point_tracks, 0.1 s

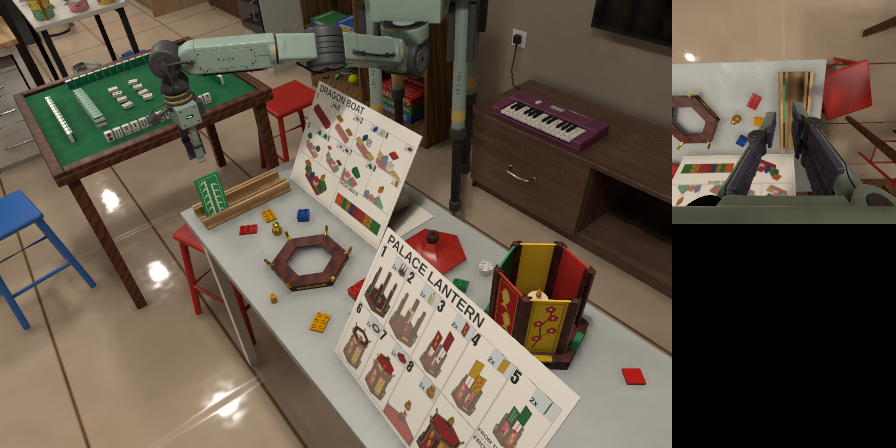R -348 -179 1292, 11 75 65, -55 -50 67, 20. Base. Camera 891, -11 -75 -65
0: (182.3, 109.5, 1.214)
1: (199.9, 155.3, 1.279)
2: (194.1, 148.9, 1.306)
base: (0.000, 0.000, 0.000)

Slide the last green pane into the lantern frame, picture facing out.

0: (185.8, 119.6, 1.232)
1: (203.0, 164.2, 1.297)
2: (197.1, 157.7, 1.323)
